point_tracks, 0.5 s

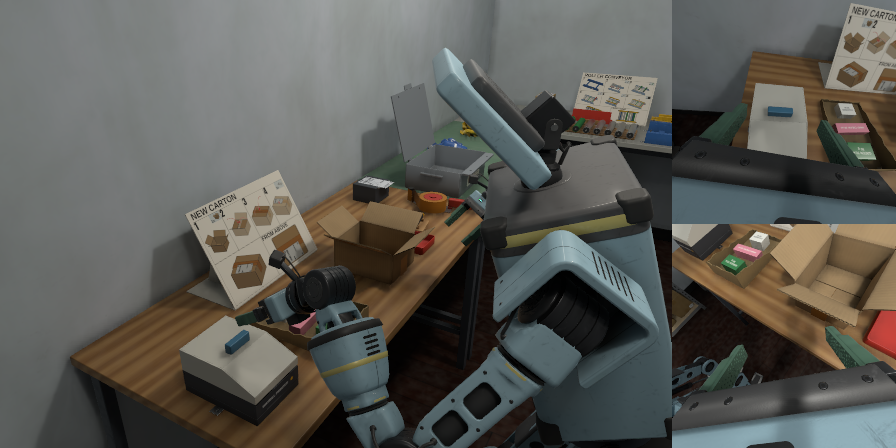R 350 21 1535, -70 69 18, -22 -45 87, 110. L -148 171 1072, -66 29 70, 63 -29 72, 98. Base. Camera 859, -1 -90 -43
0: (488.0, 201.1, 1.513)
1: (466.3, 240.9, 1.479)
2: (447.6, 220.2, 1.592)
10: (297.5, 296.1, 0.988)
11: (282.0, 296.6, 1.114)
12: (238.8, 320.2, 1.029)
base: (0.000, 0.000, 0.000)

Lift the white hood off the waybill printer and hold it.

0: (462.6, 219.0, 1.482)
1: (454.6, 264.4, 1.432)
2: (422.4, 245.1, 1.530)
10: (284.1, 296.5, 1.038)
11: (271.1, 305.2, 1.161)
12: (234.1, 333.3, 1.071)
